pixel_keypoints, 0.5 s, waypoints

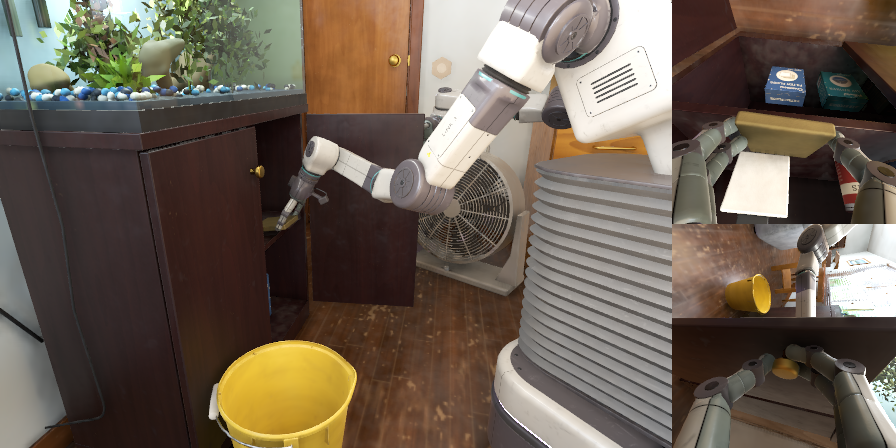R 247 -256 1301, -59 54 -60, -20 -81 -55, 15, tips 0 -18 145, 12 10 142, -12 18 147. L -150 -15 1209, -46 77 44, -23 37 -90, 90, tips 0 56 145, 12 -54 146, -12 -49 147. Camera 852, -1 -94 -34

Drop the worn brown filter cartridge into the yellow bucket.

R591359499574385497574376503t500522489i500506505m500476486 L496447442471504462488487448t500473498i500525499m500519498
